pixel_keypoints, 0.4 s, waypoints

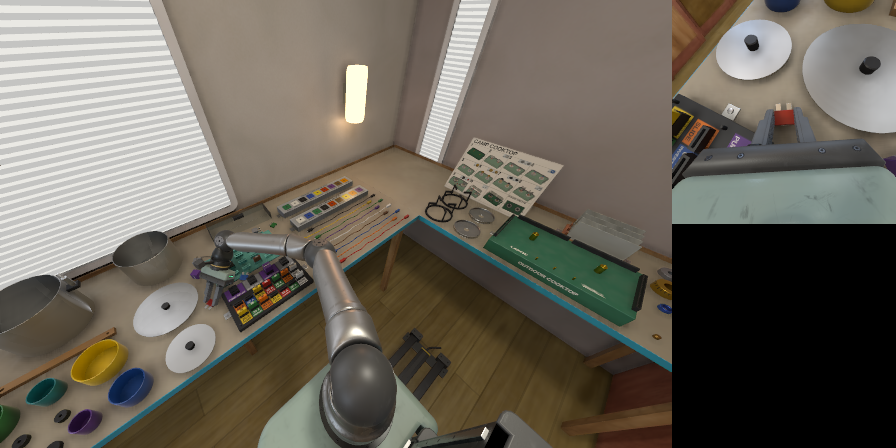R -451 276 810, -24 97 0, -94 -24 25, 27. Base. Camera 773, 0 -73 -68

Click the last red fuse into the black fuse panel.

R382561490376611495372608487
